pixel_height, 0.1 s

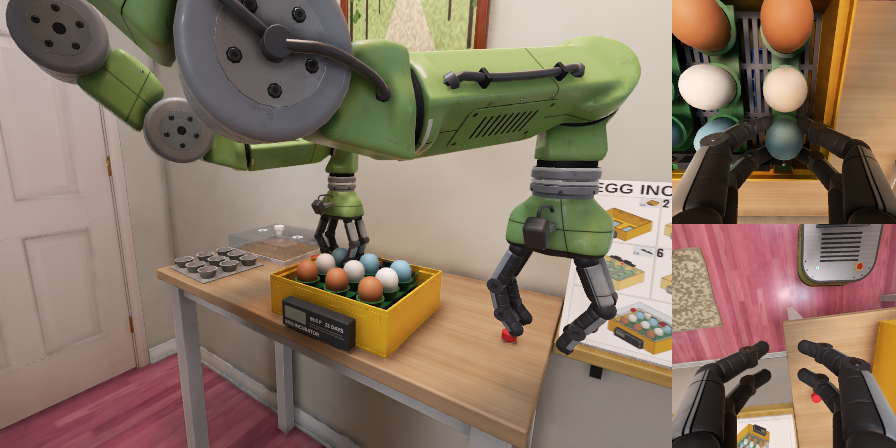R 235 195 351, 0 100 0, -73 0 69, 31, tips 18 -24 147, 18 23 147, -18 24 147, -18 -24 147. L 11 230 718, -1 100 0, -79 -1 62, 25, tips 19 21 146, 18 -20 146, -18 -18 145, -18 18 146. Base. Camera 320, 0 21 98, 100 0 0

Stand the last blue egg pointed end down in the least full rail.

R543325126500500500501t500500500i500500500m500499500r500501500 L340256090500500500501t500501500i500499500m500499500r500501500 B500500500
